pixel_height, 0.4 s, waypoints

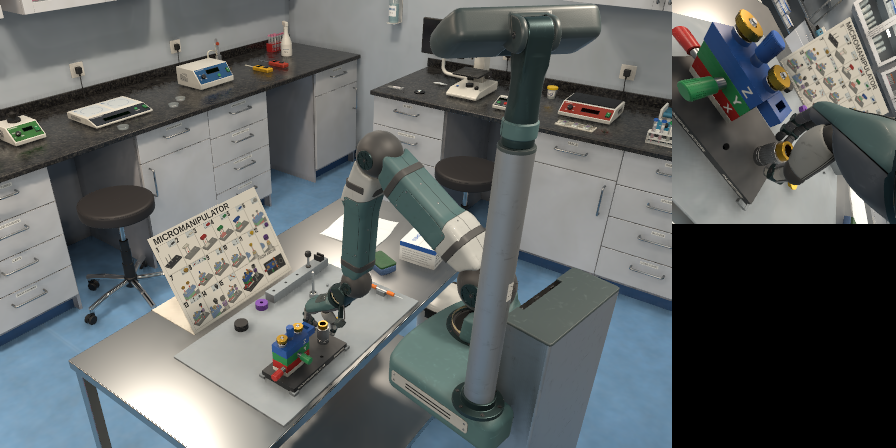R -39 1049 1299, 10 98 19, -88 0 47, 39, tips 15 17 124, 24 71 125, 6 72 125. Base. Camera 1125, 0 49 87, 100 0 0

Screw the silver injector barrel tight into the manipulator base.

R321327076500500500487t500506500i500492500m501494500 B500500500
